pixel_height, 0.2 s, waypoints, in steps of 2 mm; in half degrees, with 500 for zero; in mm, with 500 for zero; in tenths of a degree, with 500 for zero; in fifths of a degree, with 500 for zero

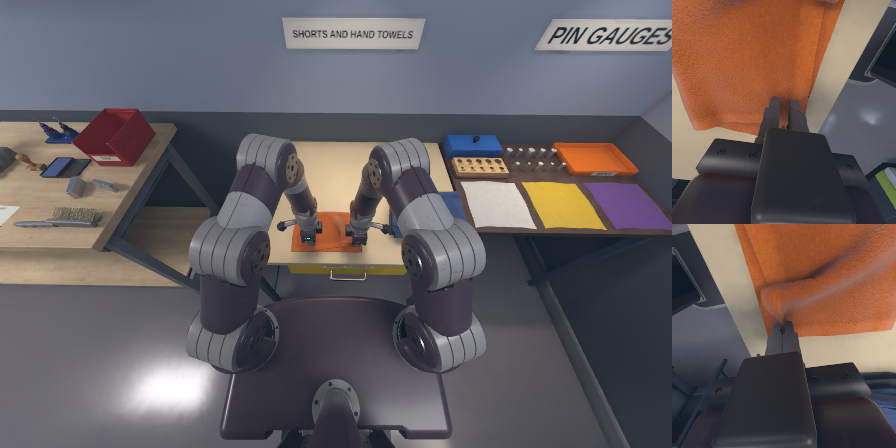R 79 764 391, 0 100 0, 0 0 100, 4. L -93 760 401, 0 100 1, 1 1 -100, 16. Base. Head 0 58. Camera 1592, 0 85 53, 100 0 0

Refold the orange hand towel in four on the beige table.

R356243411500500500496 L311239416500500500500 B500500500
